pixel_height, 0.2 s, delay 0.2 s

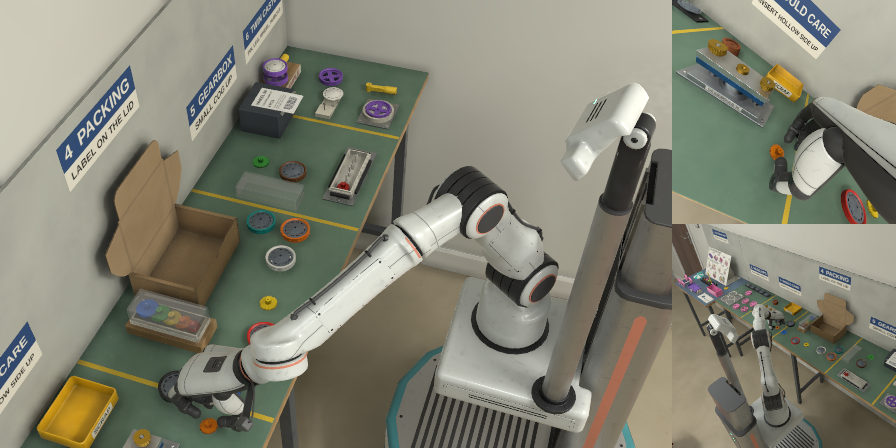R -249 1360 805, -5 100 0, -94 -4 33, 17, tips 24 39 155, 24 94 157, 9 62 105, -14 57 94, -31 55 84. Base. Camera 1380, -1 72 69, 100 1 0

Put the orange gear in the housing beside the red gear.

R209420014500500500498t500502499i500498499m500500500r499500500l500500500 B500500500
